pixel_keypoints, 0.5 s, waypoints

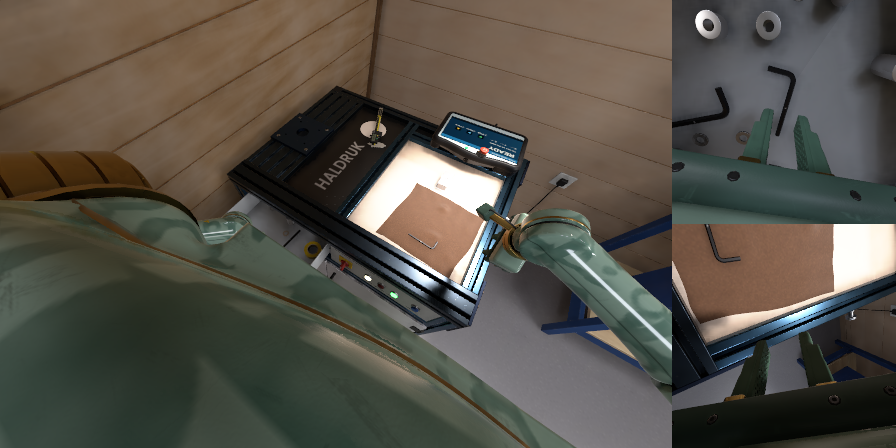R 380 52 542, 24 14 96, 53 -85 0, 33. L -251 118 733, 0 50 87, -90 38 -22, 24. Base. Head 34 60. Camera 1519, 0 -50 -87

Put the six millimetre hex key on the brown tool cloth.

R682526500 L415540569419565560433557559 B500500500
